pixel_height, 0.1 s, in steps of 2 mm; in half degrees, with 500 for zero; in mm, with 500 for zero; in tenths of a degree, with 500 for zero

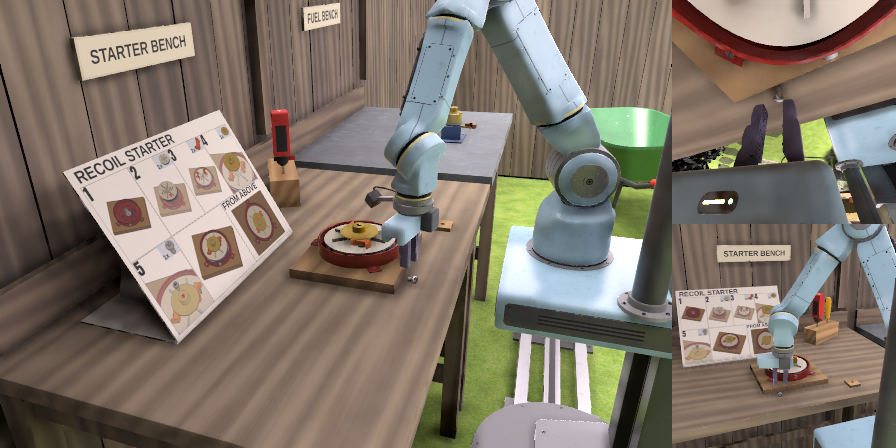R 121 451 870, 0 100 0, 55 0 84, 19. Base. Camera 1351, -1 41 91, 100 3 0

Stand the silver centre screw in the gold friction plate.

R411256448499497500500 B500500500
